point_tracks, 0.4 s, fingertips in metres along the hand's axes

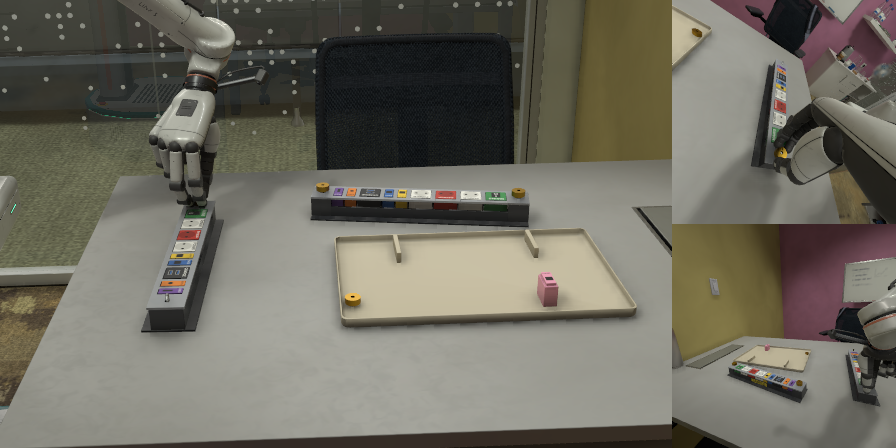R -259 -56 1776, 2 91 40, -32 39 -86, 14, tips 18 49 176, 34 83 177, 9 85 178, -14 61 79, -31 60 72. Base. Camera 741, -2 -91 -41
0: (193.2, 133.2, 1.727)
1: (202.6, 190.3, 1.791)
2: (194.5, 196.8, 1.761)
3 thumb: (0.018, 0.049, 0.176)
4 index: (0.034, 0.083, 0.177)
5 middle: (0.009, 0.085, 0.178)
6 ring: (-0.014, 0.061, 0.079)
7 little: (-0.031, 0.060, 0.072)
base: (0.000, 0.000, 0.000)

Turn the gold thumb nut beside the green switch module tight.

0: (192.4, 133.5, 1.726)
1: (200.8, 192.1, 1.782)
2: (194.0, 195.6, 1.766)
3 thumb: (0.032, 0.069, 0.170)
4 index: (0.032, 0.076, 0.175)
5 middle: (0.008, 0.076, 0.174)
6 ring: (-0.014, 0.062, 0.079)
7 little: (-0.030, 0.059, 0.073)
